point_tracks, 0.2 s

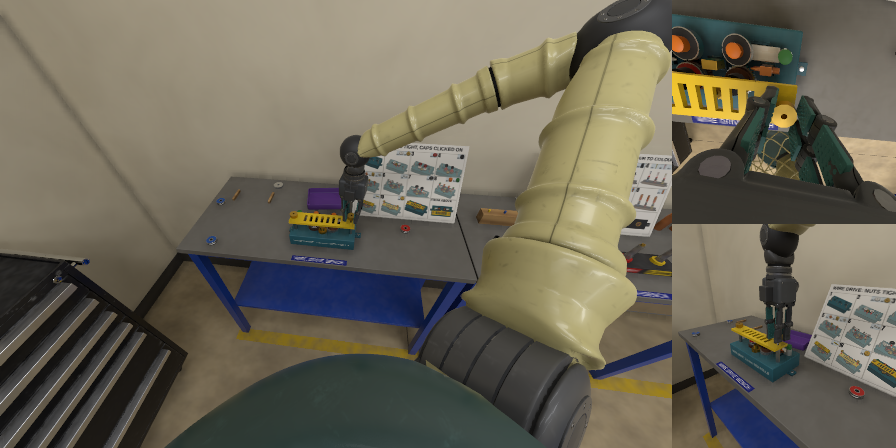R 53 -33 822, 0 71 70, 95 21 -21, 24. Base. Head -35 45. Camera 702, 0 -71 -71
0: (352.4, 184.1, 0.738)
1: (344.3, 211.9, 0.827)
2: (357.0, 214.5, 0.817)
base: (0.000, 0.000, 0.000)
head: (-0.611, 0.786)

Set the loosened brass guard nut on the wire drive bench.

0: (352.6, 180.9, 0.728)
1: (345.3, 209.5, 0.816)
2: (356.4, 211.8, 0.808)
